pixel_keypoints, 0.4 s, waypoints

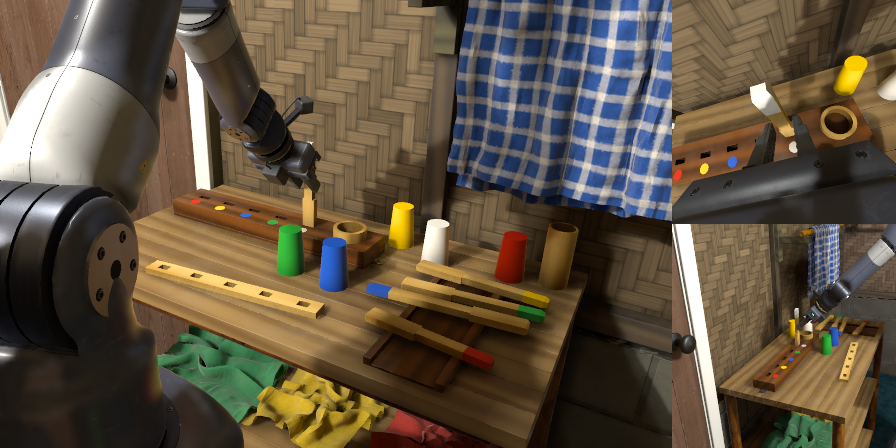R -55 -75 1021, 35 41 85, 86 22 -46, 27. Base. Camera 466, 2 -92 -40

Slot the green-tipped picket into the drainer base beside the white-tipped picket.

R449393456475445454494455446 B500500500
